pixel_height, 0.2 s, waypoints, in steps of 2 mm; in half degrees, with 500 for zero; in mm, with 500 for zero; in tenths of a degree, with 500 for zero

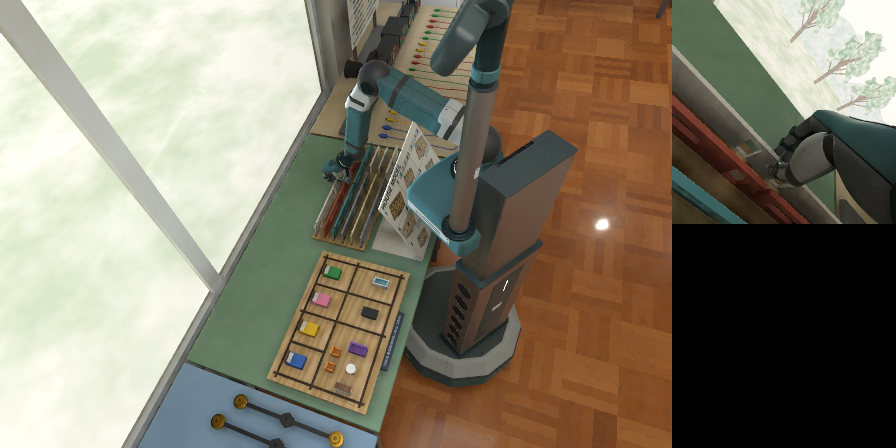R -172 1357 1152, 8 99 13, -93 3 36, 12, tips 15 33 125, 21 61 125, 4 60 125. Base. Camera 2203, -10 82 57, 99 12 0

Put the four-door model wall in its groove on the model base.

R335179423500500500490t500505500i500495500m500496500 B500500500
